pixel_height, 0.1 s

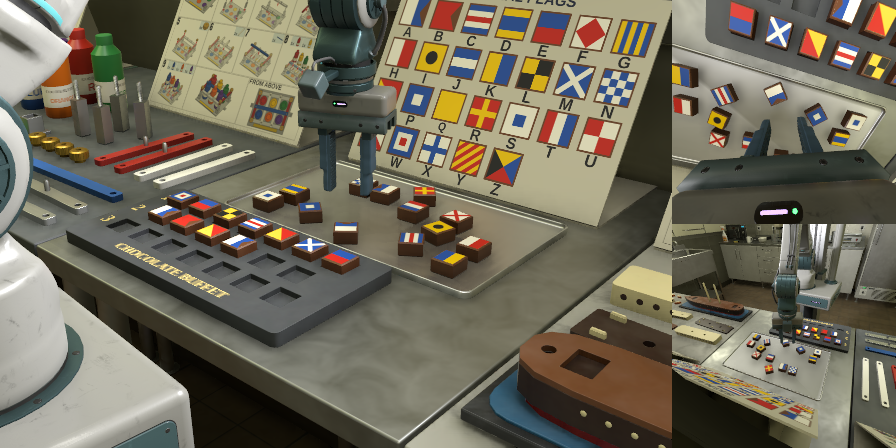R 10 357 936, 0 100 0, -93 0 36, 38. Camera 423, -1 41 91, 100 2 0

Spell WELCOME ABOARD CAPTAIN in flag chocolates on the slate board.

R389171064501483499500
